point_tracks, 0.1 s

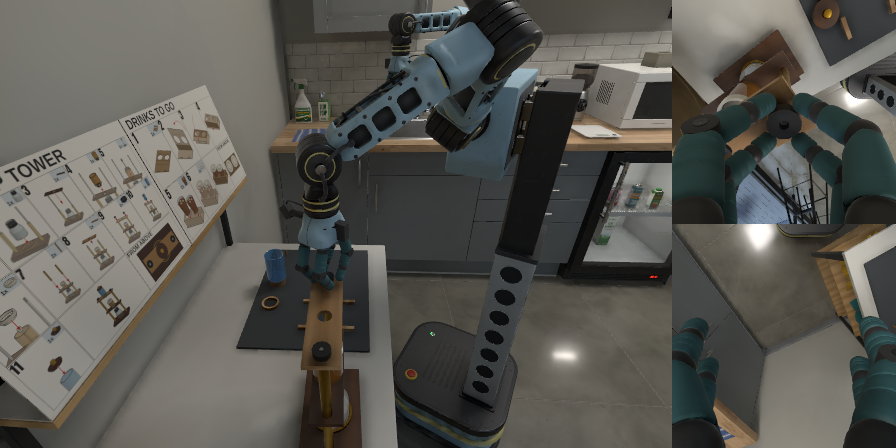R 217 -440 1219, 4 86 50, -55 44 -71, 112, tips 19 -66 131, 19 66 131, -19 66 131, -19 -66 131. L -17 93 639, 4 86 50, 59 -43 69, 12, tips 19 14 132, 19 -14 131, -19 -14 131, -19 14 131. Base. Camera 719, -3 -86 -50
0: (399.4, 58.6, 1.159)
1: (405.1, 93.2, 1.266)
2: (389.3, 100.1, 1.172)
3: (0.019, -0.066, 0.131)
4: (0.019, 0.066, 0.131)
5: (-0.019, 0.066, 0.131)
6: (-0.019, -0.066, 0.131)
10: (321.3, 216.8, 0.579)
11: (330.6, 269.7, 0.650)
12: (320.2, 278.9, 0.629)
13: (0.019, 0.014, 0.132)
14: (0.019, -0.014, 0.131)
15: (-0.019, -0.014, 0.131)
16: (-0.019, 0.014, 0.131)
base: (0.000, 0.000, 0.000)

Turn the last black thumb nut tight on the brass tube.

0: (399.3, 58.6, 1.159)
1: (405.0, 93.2, 1.267)
2: (389.1, 100.1, 1.172)
10: (320.9, 216.4, 0.580)
11: (325.2, 268.7, 0.653)
12: (325.3, 279.5, 0.626)
15: (-0.019, -0.015, 0.131)
